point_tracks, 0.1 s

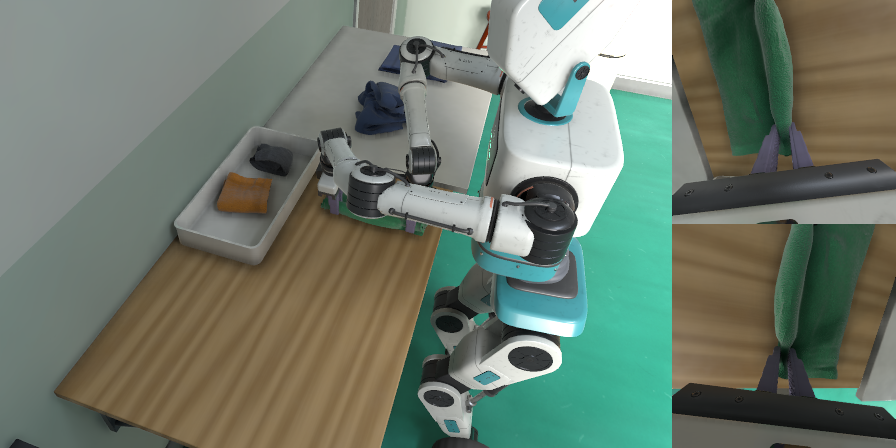R 203 2 1411, 2 57 82, 33 -78 53, 14. L 1 -50 1456, 3 56 83, -32 79 -52, 18. Base. Camera 1788, 3 -71 -70
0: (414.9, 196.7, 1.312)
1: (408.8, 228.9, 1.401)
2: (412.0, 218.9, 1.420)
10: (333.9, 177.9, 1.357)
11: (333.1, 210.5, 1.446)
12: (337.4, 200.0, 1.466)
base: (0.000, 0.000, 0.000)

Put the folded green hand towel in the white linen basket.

0: (415.2, 195.4, 1.314)
1: (409.8, 226.4, 1.406)
2: (412.3, 218.5, 1.420)
10: (334.3, 176.8, 1.358)
11: (334.1, 208.4, 1.450)
12: (337.4, 200.3, 1.465)
